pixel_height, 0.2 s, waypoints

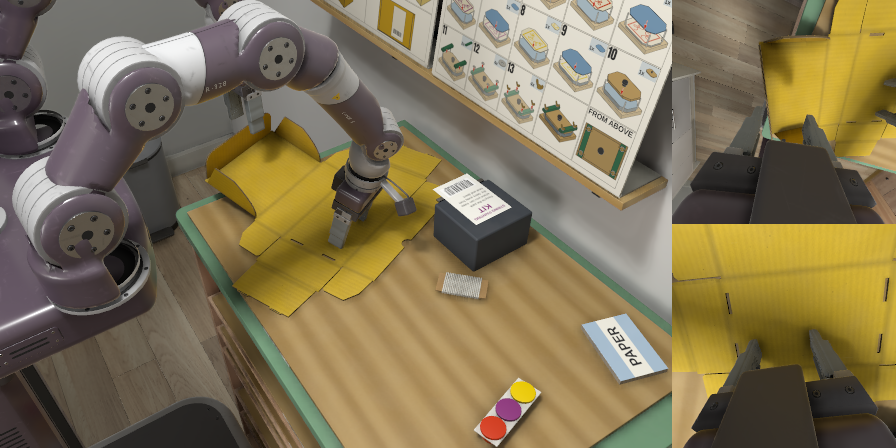R -25 787 873, -24 96 14, 51 0 86, 71. L -206 662 1043, 1 100 0, 65 -1 -76, 58. Base. Camera 814, -4 67 74, 100 6 0

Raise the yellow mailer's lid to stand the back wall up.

R347228020500500500501 L231122145500479501500 B500500500
